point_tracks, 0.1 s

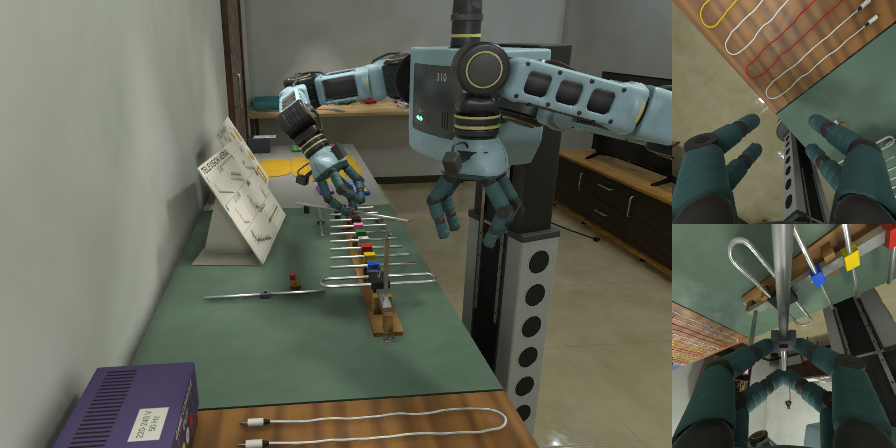R 39 -44 1184, 57 82 -5, 50 -29 82, 17, tips 18 -17 130, 19 17 131, -19 5 127, -19 -5 127. L 192 8 780, 3 94 33, -82 -16 55, 50, tips 19 33 131, 19 -33 131, -19 -33 131, -19 33 131. Base. Camera 579, -1 -94 -33
0: (321.6, 156.8, 1.190)
1: (348.9, 204.6, 1.169)
2: (357.1, 200.2, 1.199)
3: (0.018, -0.017, 0.130)
4: (0.019, 0.017, 0.131)
5: (-0.019, 0.005, 0.127)
6: (-0.019, -0.005, 0.127)
10: (474.6, 144.7, 0.741)
11: (447.4, 224.7, 0.799)
12: (494.5, 232.9, 0.761)
13: (0.019, 0.033, 0.131)
14: (0.019, -0.033, 0.131)
15: (-0.019, -0.033, 0.131)
16: (-0.019, 0.033, 0.131)
base: (0.000, 0.000, 0.000)

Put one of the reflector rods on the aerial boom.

0: (334.6, 152.9, 1.108)
1: (370.7, 200.7, 1.109)
2: (372.9, 197.6, 1.129)
3: (0.018, 0.005, 0.120)
4: (0.019, -0.017, 0.112)
5: (-0.019, -0.014, 0.115)
6: (-0.019, 0.014, 0.115)
10: (474.9, 144.9, 0.740)
11: (447.6, 224.9, 0.799)
12: (494.7, 233.2, 0.760)
13: (0.019, 0.034, 0.131)
15: (-0.019, -0.032, 0.131)
16: (-0.019, 0.032, 0.131)
